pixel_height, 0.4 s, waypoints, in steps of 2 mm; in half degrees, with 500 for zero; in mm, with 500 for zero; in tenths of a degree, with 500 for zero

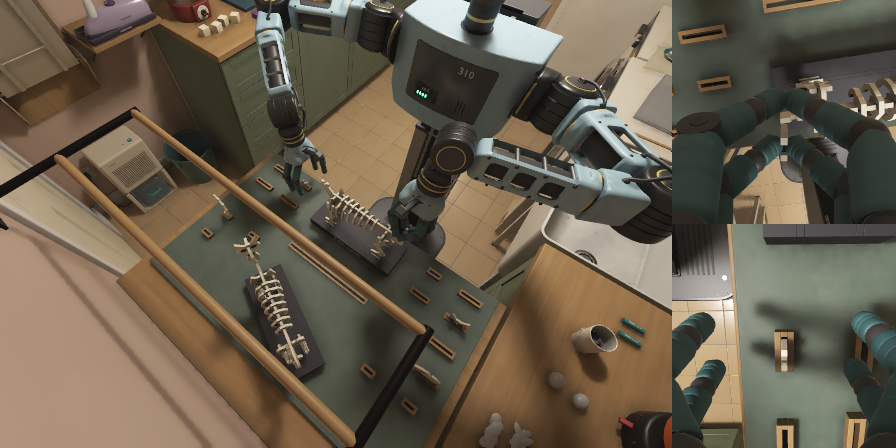R -75 711 558, 20 96 -16, -63 0 -78, 87, tips 19 -52 131, 19 51 131, -19 51 131, -19 -51 131. L 155 578 311, -18 97 -17, -67 0 74, 0, tips 19 7 130, 19 -6 131, -19 -8 131, -19 9 131. Base. Camera 1661, 1 87 49, 100 -1 0

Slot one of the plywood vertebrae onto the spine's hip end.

R307177475500500500501t500500500i500500500m500500500r500500500 L398230538500483500500t500497499i500504499m500504498r500496498 B500500500
